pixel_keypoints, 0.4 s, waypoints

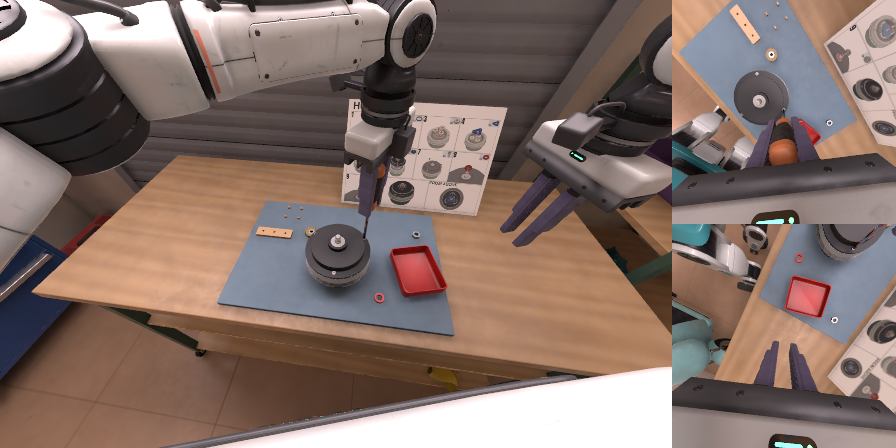R 311 15 385, -1 66 75, -22 -74 64, 20. L 67 -39 437, 0 65 76, 58 -62 53, 29. Base. Head -8 49. Camera 510, 0 -66 -75

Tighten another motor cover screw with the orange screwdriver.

R734426500 L541386501537469472527469531 B500500500
